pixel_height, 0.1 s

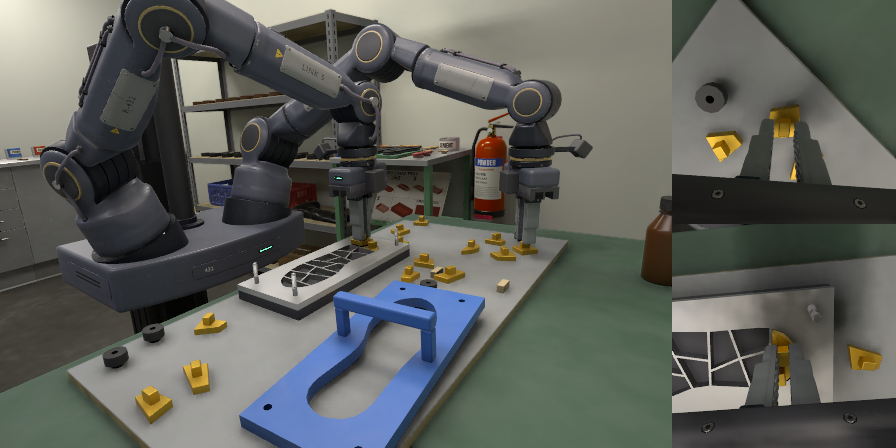R 34 206 717, 0 100 0, 63 0 77, 9. L 320 221 693, 0 100 0, -1 0 -100, 17. Base. Camera 266, -2 25 97, 100 6 0

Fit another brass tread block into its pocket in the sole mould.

R361235051500500500491 L525239035500500500500 B500500500
